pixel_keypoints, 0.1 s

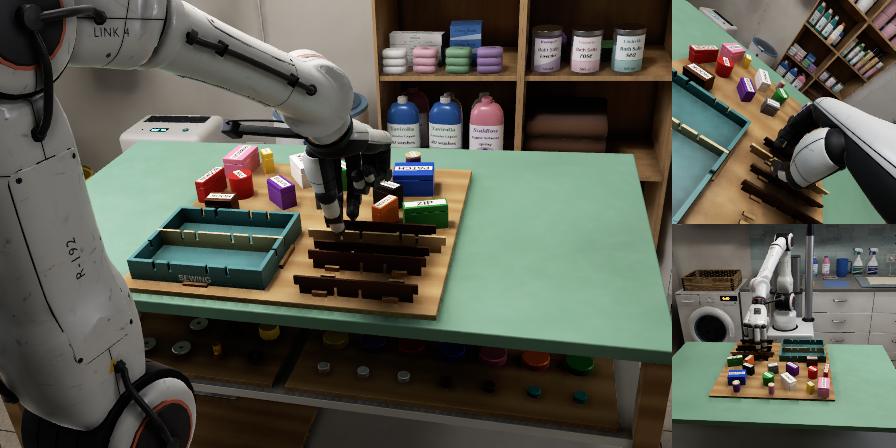R 8 -14 1061, 11 83 55, 24 -56 79, 22, tips 22 45 177, 34 88 178, 9 88 178, -14 57 94, -30 56 84. Base. Camera 559, -8 -88 -47

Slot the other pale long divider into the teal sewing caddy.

R509382498515499497521473500t500500500i500501500m500499500r500500499l500499500 B500500500
